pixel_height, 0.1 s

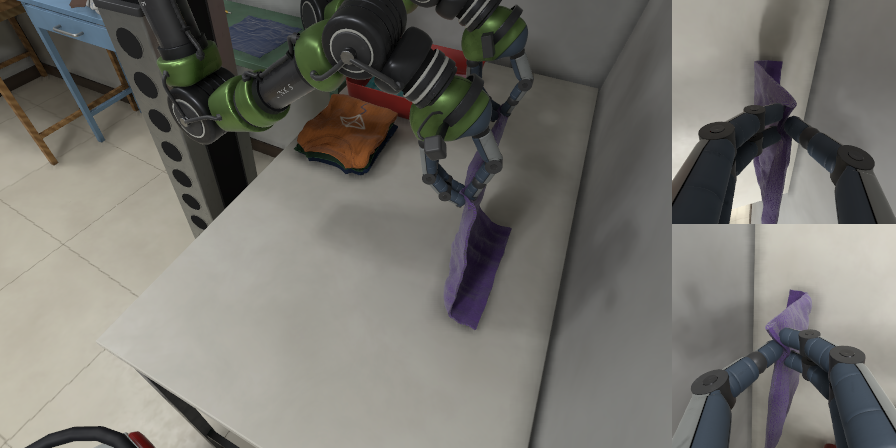R 169 368 378, 33 93 -17, -90 37 25, 0, tips 0 -10 145, 12 4 147, -12 5 147. L 270 368 571, 33 93 -17, 84 -37 -40, 0, tips 0 9 146, 12 -7 148, -12 -8 147. Base. Camera 659, 0 76 65, 100 0 0

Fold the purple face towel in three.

R437195266500500500500t500513494i500491495m500490495 L477115266500500500500t500487494i500511495m500511495 B500500500
